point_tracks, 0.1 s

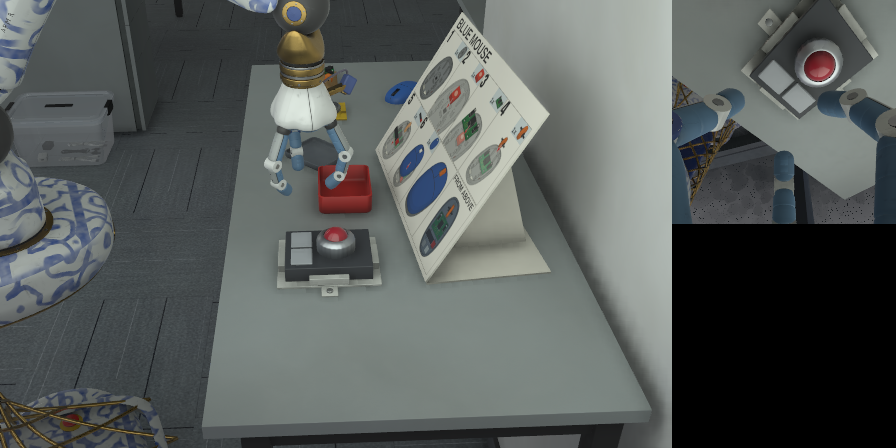R -44 -69 1119, 0 83 56, 29 53 -80, 62, tips 0 -42 146, 32 18 146, -32 19 146. Base. Camera 701, -1 -84 -55
0: (302.1, 99.0, 1.052)
1: (297.3, 162.0, 1.152)
2: (311.7, 189.4, 1.087)
3: (0.000, -0.042, 0.146)
4: (0.032, 0.018, 0.146)
5: (-0.032, 0.019, 0.146)
base: (0.000, 0.000, 0.000)

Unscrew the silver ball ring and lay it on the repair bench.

0: (317.7, 106.4, 1.054)
1: (325.5, 166.4, 1.158)
2: (313.0, 198.8, 1.083)
3: (0.000, -0.045, 0.146)
4: (0.038, 0.022, 0.147)
5: (-0.038, 0.022, 0.146)
